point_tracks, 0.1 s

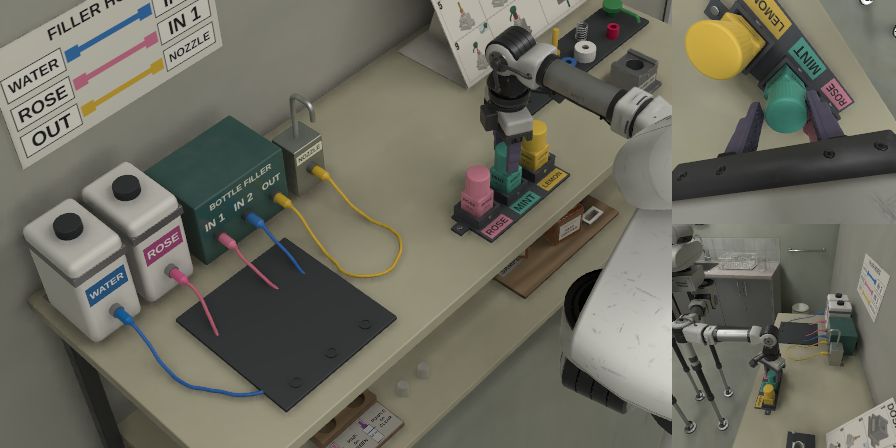R 297 -121 1955, 7 70 71, 25 68 -69, 51. Base. Camera 1426, -7 -70 -72
0: (507.7, 100.5, 1.870)
1: (498.1, 141.2, 1.980)
2: (512.3, 166.9, 1.931)
base: (0.000, 0.000, 0.000)

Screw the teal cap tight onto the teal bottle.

0: (507.7, 100.2, 1.869)
1: (498.0, 141.0, 1.979)
2: (512.4, 166.7, 1.930)
